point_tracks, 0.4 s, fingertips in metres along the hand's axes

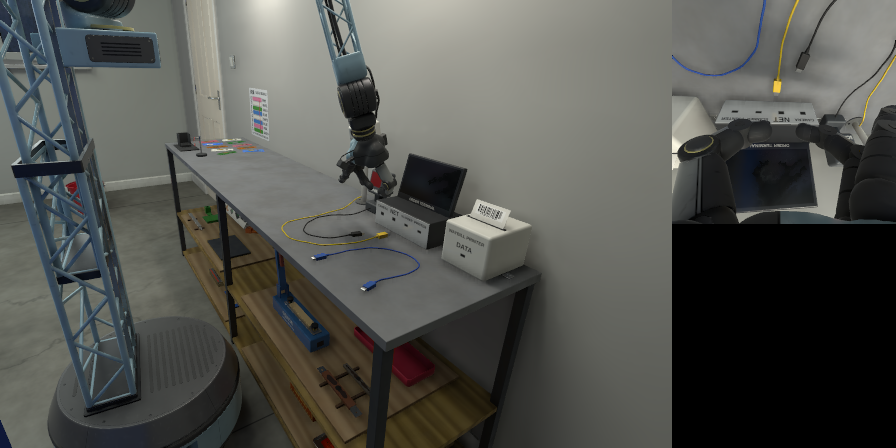R 115 -96 1091, 23 76 61, -58 -40 71, 28, tips 0 -27 158, 30 123 159, 0 25 160, -30 123 159. Camera 480, 2 -92 -38
0: (367.6, 153.3, 1.018)
1: (380.5, 192.5, 1.074)
2: (369.6, 186.9, 1.108)
3 thumb: (0.000, -0.027, 0.158)
4 index: (0.030, 0.123, 0.159)
5 middle: (0.000, 0.025, 0.160)
6 ring: (-0.030, 0.123, 0.159)

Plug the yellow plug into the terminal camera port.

0: (366.6, 169.6, 1.035)
1: (379.4, 207.4, 1.091)
2: (368.7, 201.4, 1.125)
4 index: (0.030, 0.126, 0.156)
6 ring: (-0.030, 0.126, 0.156)
